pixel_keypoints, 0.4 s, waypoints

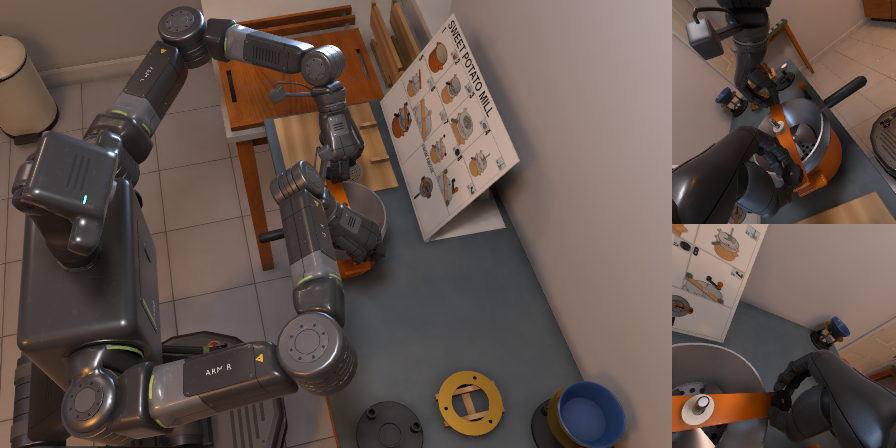R 45 51 1174, 3 53 85, 96 22 -17, 20, tips 19 29 124, 25 62 125, 6 66 125, -10 43 56, -22 42 51. L -2 -111 1270, 1 55 84, -33 -79 52, 14, tips 9 -33 123, 24 -66 126, 6 -58 124, -10 -43 56, -22 -41 51. Base. Camera 1182, 1 -51 -86

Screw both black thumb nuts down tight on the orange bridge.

R522489499515537498528541501t501503499i500499500m500498500r500499501l501499501 L496362501495415498499424504t501498500i500503499m500502499r500500500l500500500 B500500500
